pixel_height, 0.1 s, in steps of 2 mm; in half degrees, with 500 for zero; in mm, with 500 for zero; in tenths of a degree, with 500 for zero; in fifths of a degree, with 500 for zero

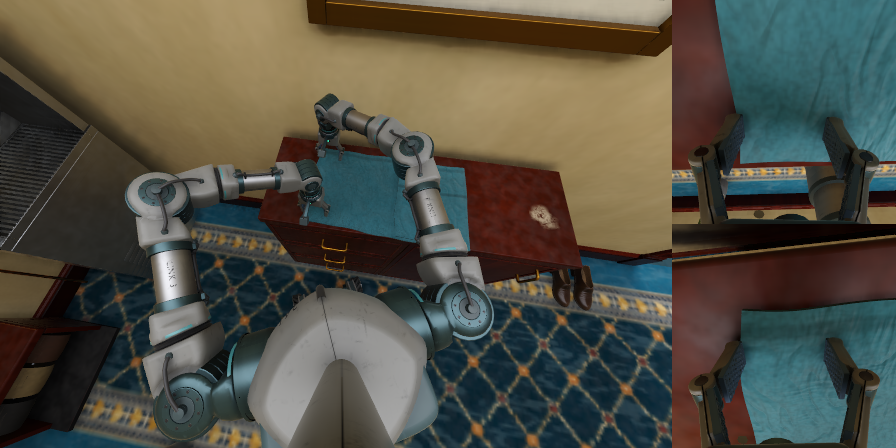R -23 725 586, 1 100 1, 98 -1 -21, 71. L -75 725 344, 1 100 0, 97 -1 -23, 71. Base. Head -16 68. Camera 1578, 0 93 37, 100 0 0

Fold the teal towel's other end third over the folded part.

R329155424499500500497 L314210425499500500497 B500500500
